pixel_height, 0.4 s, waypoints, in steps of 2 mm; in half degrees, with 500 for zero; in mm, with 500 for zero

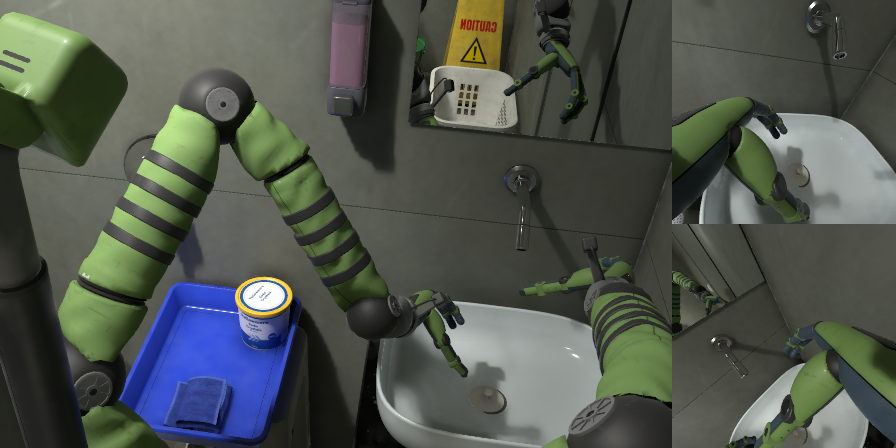R 378 759 904, -38 61 69, 89 3 46, 118, tips 15 -28 141, 23 110 144, 6 110 144. L 248 945 947, 65 76 -1, -2 0 -100, 100, tips 15 17 143, 23 -98 144, 7 -98 144. Camera 1877, 3 59 80, 100 -4 0

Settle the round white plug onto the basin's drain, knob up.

done
